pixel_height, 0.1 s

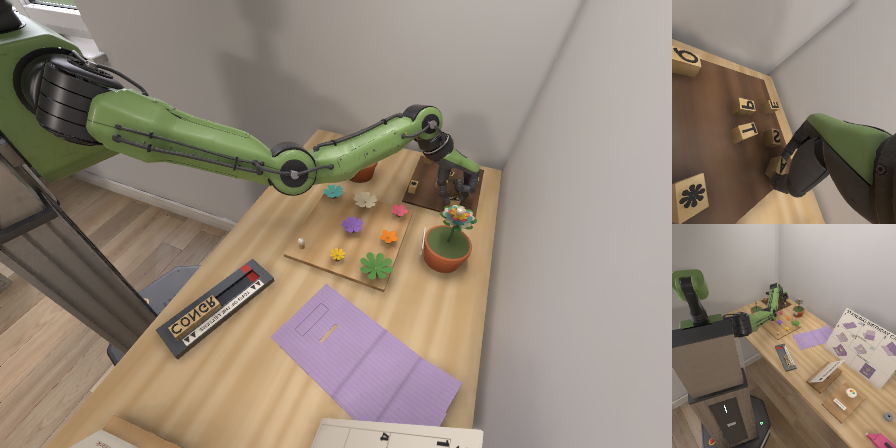R 286 532 567, 6 94 -33, 98 0 19, 11, tips 15 29 124, 15 66 125, 6 43 71, -10 41 63. Base. Camera 565, 0 74 67, 100 1 0

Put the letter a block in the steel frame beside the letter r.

R454196037500500500489t501506499i501494499m500500497r500500498 B500500500
